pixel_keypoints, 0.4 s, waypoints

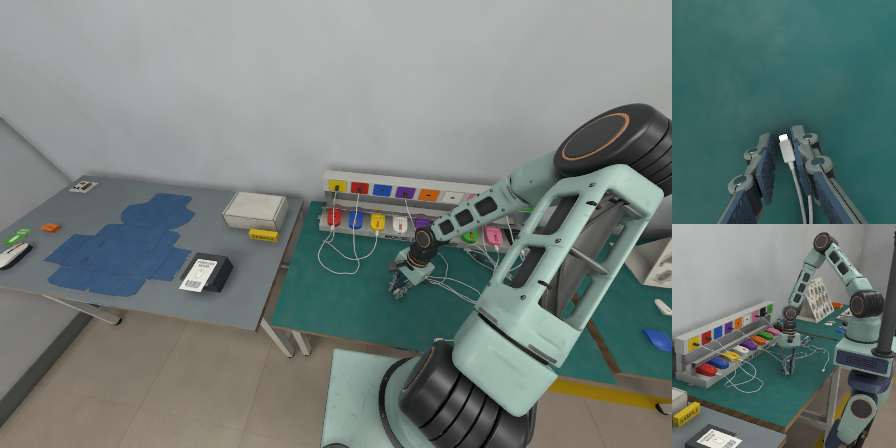R 212 232 784, -15 71 69, -55 -64 54, 19. Base. Camera 770, 0 -65 -76

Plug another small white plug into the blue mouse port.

R576565515566600514558588513 B500500500
